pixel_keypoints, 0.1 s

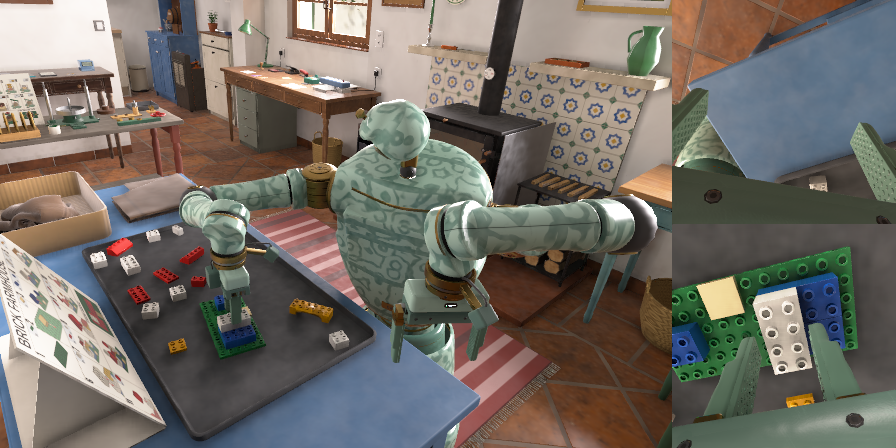R -216 182 929, -5 89 46, 45 43 -78, 38. L 151 196 682, -5 89 45, -99 -1 -10, 110. Base. Camera 664, 4 -89 -46

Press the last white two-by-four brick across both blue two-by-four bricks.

R386541502385595518398634485 L609593500 B500500500
